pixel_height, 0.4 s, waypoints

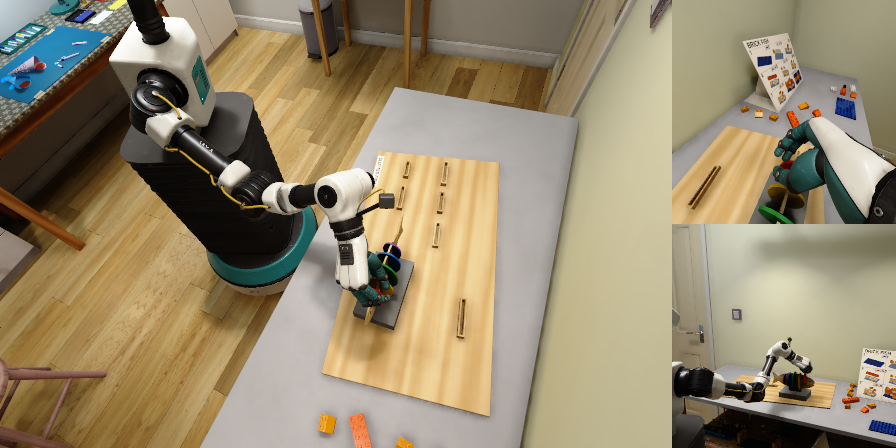R 1 694 269, 48 86 -19, -33 -3 -94, 11, tips 14 32 124, 24 58 125, 7 58 125, -10 42 56, -22 42 51. Base. Camera 864, -12 84 53, 99 14 0

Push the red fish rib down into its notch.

R397294155511493495501t500500500i500502500m500501500r500498507l500499505 B500500500
